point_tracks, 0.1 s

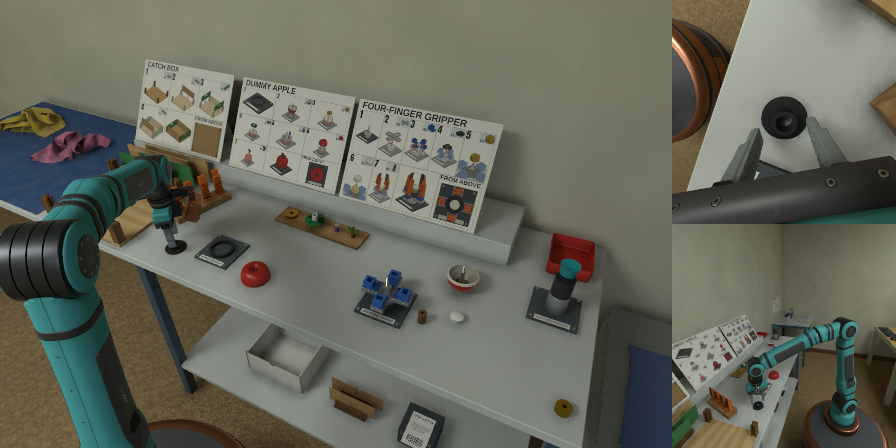R -480 37 1361, 3 79 61, -20 -59 78, 54. Base. Camera 891, -3 -79 -61
0: (161.1, 202.2, 1.288)
1: (170.8, 243.4, 1.333)
2: (172.6, 228.1, 1.390)
base: (0.000, 0.000, 0.000)

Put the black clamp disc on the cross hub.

0: (162.8, 208.5, 1.301)
1: (172.5, 249.1, 1.345)
2: (174.2, 233.7, 1.403)
